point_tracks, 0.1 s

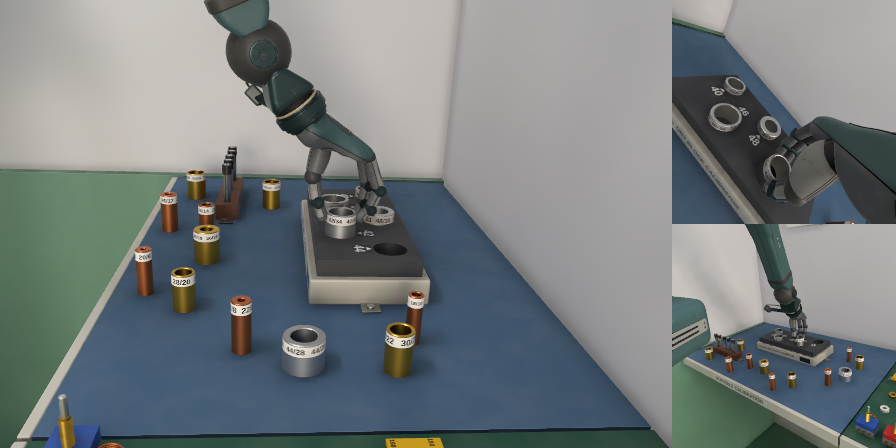R 6 -17 835, -5 94 34, 96 -5 26, 35, tips 15 22 124, 23 72 125, 6 72 125. Camera 356, 5 -94 -34
0: (344.0, 121.6, 0.794)
1: (319.6, 211.0, 0.828)
2: (358.9, 209.2, 0.842)
3: (0.015, 0.022, 0.124)
4: (0.023, 0.072, 0.125)
5: (0.006, 0.072, 0.125)

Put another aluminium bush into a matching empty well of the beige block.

0: (343.2, 124.8, 0.795)
1: (324.1, 213.7, 0.831)
2: (353.0, 212.4, 0.841)
3: (0.015, 0.031, 0.123)
4: (0.023, 0.068, 0.125)
5: (0.006, 0.069, 0.124)
